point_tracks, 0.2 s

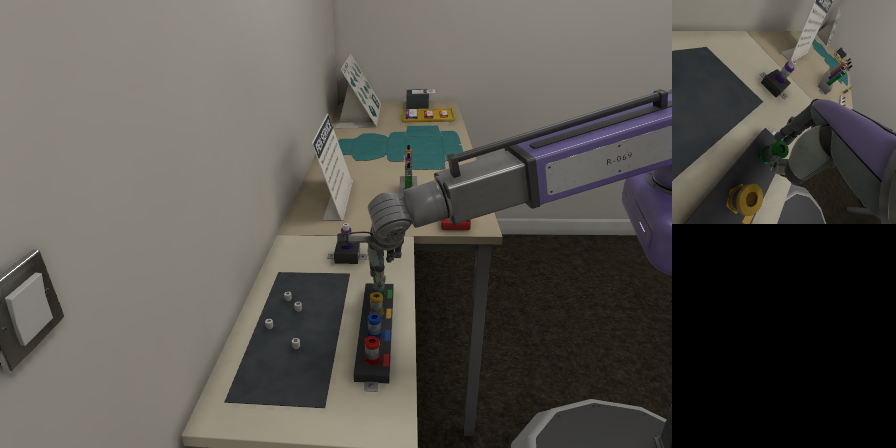R 91 111 1098, 6 89 46, -1 -46 89, 24, tips 13 27 122, 24 64 123, 7 67 123, -8 28 65, -17 31 56. Base. Camera 671, -6 -89 -46
0: (375.9, 225.4, 1.043)
1: (377.9, 279.8, 1.079)
2: (376.2, 268.8, 1.118)
3: (0.013, 0.027, 0.122)
4: (0.024, 0.064, 0.123)
5: (0.007, 0.067, 0.123)
6: (-0.008, 0.028, 0.065)
7: (-0.017, 0.031, 0.056)
base: (0.000, 0.000, 0.000)

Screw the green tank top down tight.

0: (376.2, 225.5, 1.043)
1: (381.3, 280.9, 1.075)
2: (373.6, 267.9, 1.121)
3: (0.014, 0.023, 0.122)
4: (0.024, 0.071, 0.123)
5: (0.007, 0.072, 0.123)
6: (-0.008, 0.028, 0.069)
7: (-0.017, 0.031, 0.061)
